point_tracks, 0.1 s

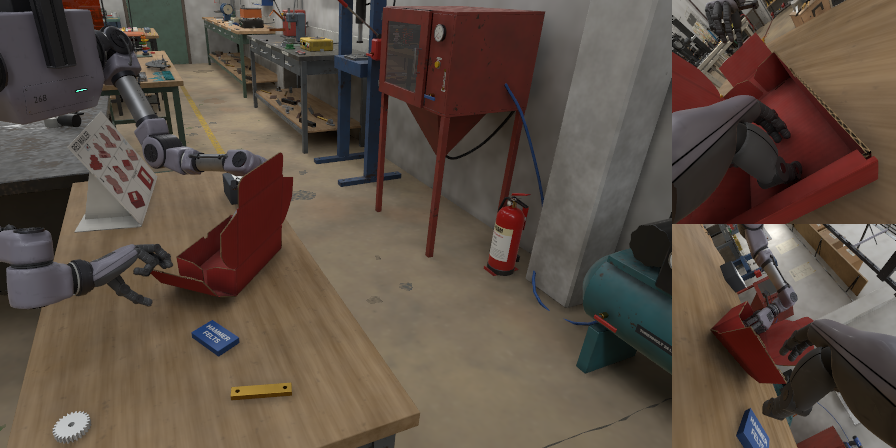R -372 118 959, 63 51 58, 25 -85 47, 70, tips 15 3 124, 24 87 126, 5 87 125, -11 40 66, -27 37 59. L -260 70 1291, -1 90 44, 33 -41 85, 39, tips 19 -20 123, 23 -72 125, 5 -75 125, -11 -40 64, -27 -37 59. Base. Camera 1447, 1 -89 -45
0: (100.7, 252.4, 0.889)
1: (145.0, 300.1, 0.938)
2: (163.8, 260.9, 0.980)
3: (0.015, 0.003, 0.124)
4: (0.024, 0.087, 0.126)
5: (0.005, 0.087, 0.125)
6: (-0.011, 0.040, 0.066)
7: (-0.027, 0.037, 0.059)
10: (237.7, 208.7, 1.239)
11: (246.4, 243.3, 1.317)
12: (235.7, 253.1, 1.266)
13: (0.019, -0.020, 0.123)
14: (0.023, -0.072, 0.125)
15: (0.005, -0.075, 0.125)
16: (-0.011, -0.040, 0.064)
17: (-0.027, -0.037, 0.059)
base: (0.000, 0.000, 0.000)

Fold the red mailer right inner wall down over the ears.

0: (97.2, 265.0, 0.890)
1: (143.0, 309.7, 0.944)
2: (161.3, 270.5, 0.979)
3: (0.015, 0.006, 0.124)
4: (0.024, 0.088, 0.125)
5: (0.005, 0.087, 0.126)
6: (-0.012, 0.040, 0.066)
10: (236.6, 213.6, 1.248)
11: (245.1, 248.1, 1.326)
12: (233.8, 258.0, 1.273)
13: (0.015, -0.019, 0.124)
14: (0.023, -0.075, 0.125)
15: (0.005, -0.076, 0.125)
17: (-0.027, -0.038, 0.058)
